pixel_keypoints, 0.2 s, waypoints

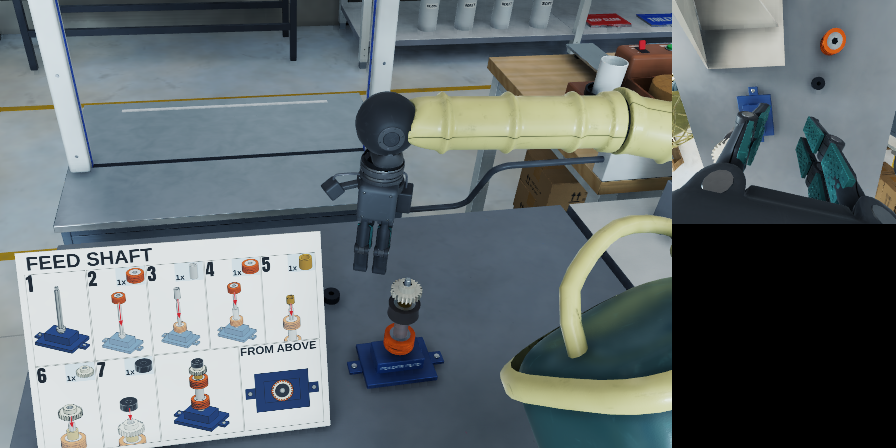R 58 43 1028, -5 78 62, 17 -61 78, 46. Base. Camera 850, 4 -79 -61

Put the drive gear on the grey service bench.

R556435462541550465557514463 B500500500
